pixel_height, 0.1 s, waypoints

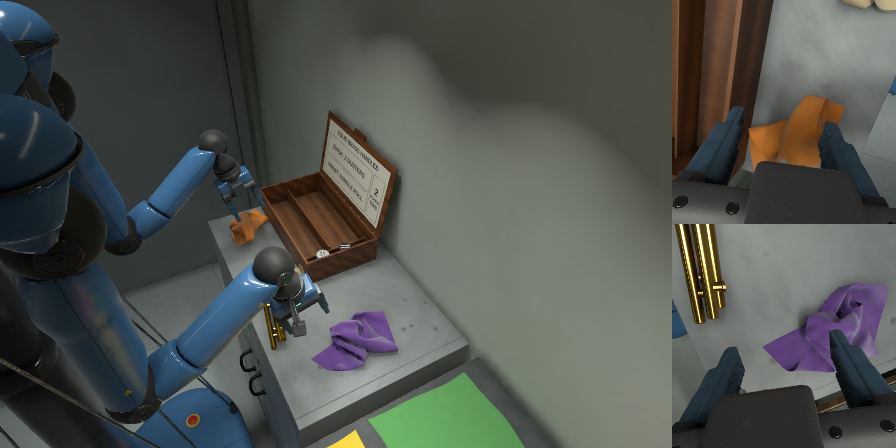R -66 761 576, 21 95 23, 87 -29 41, 80. L -252 757 955, 29 96 0, -84 25 -48, 70. Base. Camera 880, 0 65 76, 100 0 0

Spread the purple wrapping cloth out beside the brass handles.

R306315118499500500500 L249208123 B503487500
